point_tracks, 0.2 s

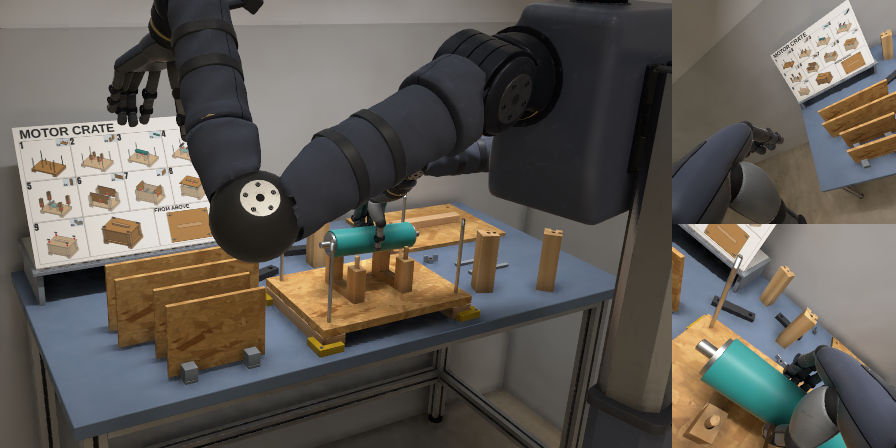R 69 30 1585, -4 93 35, -50 -32 81, 49, tips 15 15 125, 20 78 125, 4 78 126, -12 79 121, -27 75 109. L -237 -136 1033, -4 94 35, 69 28 -67, 96, tips 15 12 123, 21 -106 124, 4 -106 125, -13 -107 122, -28 -104 102. Base. Camera 737, 4 -94 -35
0: (371.0, 182.8, 1.543)
1: (376.8, 243.1, 1.558)
2: (359.4, 232.0, 1.613)
3: (0.015, 0.015, 0.125)
4: (0.020, 0.078, 0.125)
5: (0.004, 0.078, 0.126)
6: (-0.012, 0.079, 0.121)
7: (-0.027, 0.075, 0.109)
10: (158.0, 33.4, 0.992)
11: (185.3, 131.9, 0.995)
12: (139.3, 115.7, 1.072)
13: (0.015, 0.012, 0.123)
14: (0.021, -0.106, 0.124)
15: (0.004, -0.106, 0.125)
16: (-0.013, -0.107, 0.122)
17: (-0.028, -0.104, 0.102)
base: (0.000, 0.000, 0.000)

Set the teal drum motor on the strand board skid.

0: (370.2, 183.8, 1.540)
1: (375.4, 242.7, 1.563)
2: (361.5, 234.0, 1.606)
3: (0.015, 0.053, 0.113)
4: (0.020, 0.056, 0.121)
5: (0.004, 0.066, 0.122)
6: (-0.012, 0.075, 0.121)
7: (-0.027, 0.073, 0.109)
10: (158.7, 33.2, 0.990)
11: (186.0, 131.8, 0.994)
12: (139.9, 115.4, 1.071)
